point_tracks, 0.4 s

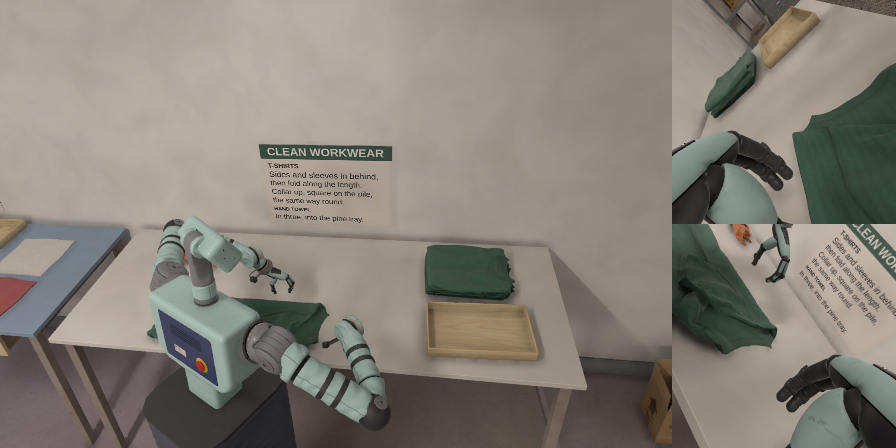R 26 401 1778, 7 77 63, -14 -62 78, 50, tips 13 8 104, 18 70 105, 3 71 105. L -212 264 2068, 5 83 55, -99 12 -8, 44, tips 13 -11 104, 18 -68 105, 3 -68 105. Base. Camera 1449, -6 -83 -55
0: (340.4, 318.0, 1.702)
1: (344.3, 349.6, 1.750)
2: (341.3, 333.3, 1.805)
3: (0.013, 0.008, 0.104)
4: (0.018, 0.070, 0.105)
5: (0.003, 0.071, 0.105)
10: (277.8, 265.8, 2.002)
11: (273.3, 290.9, 2.066)
12: (289.4, 288.8, 2.071)
13: (0.013, -0.011, 0.104)
14: (0.018, -0.068, 0.105)
15: (0.003, -0.068, 0.105)
base: (0.000, 0.000, 0.000)

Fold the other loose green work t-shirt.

0: (322.5, 310.2, 1.746)
1: (328.6, 341.5, 1.792)
2: (320.9, 327.4, 1.844)
5: (0.003, 0.070, 0.105)
10: (294.4, 266.1, 1.996)
11: (289.4, 291.4, 2.059)
12: (305.5, 288.7, 2.066)
15: (0.003, -0.067, 0.105)
